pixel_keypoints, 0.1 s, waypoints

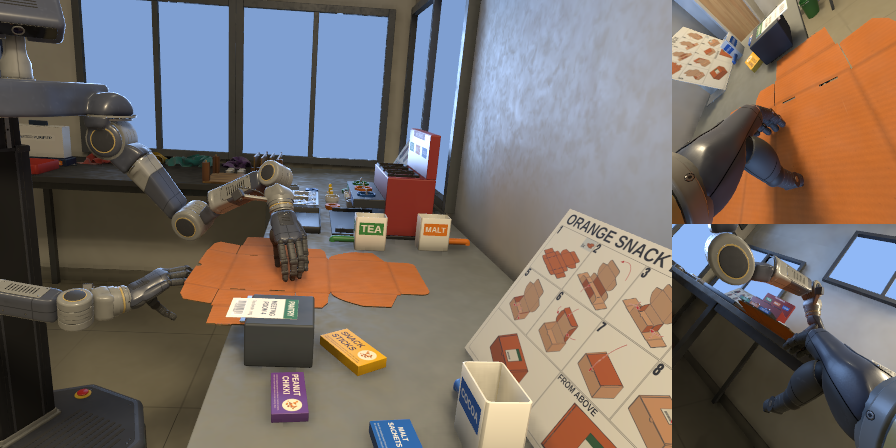R -364 174 1159, 59 48 65, 49 -85 17, 88, tips 15 -4 124, 21 98 126, 4 98 125, -12 97 122, -28 99 105. L -129 108 1169, -1 97 26, -35 -25 90, 82, tips 14 2 124, 21 -95 125, 4 -95 125, -12 -95 122, -28 -96 106. Base. Camera 1204, 6 -97 -25

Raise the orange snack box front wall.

R307561498337622498362563498t500500500i500500499m500499500r500501500l500501500 L445500503441561500451581506t501499500i500501500m500500500r500500500l500499500 B501500500
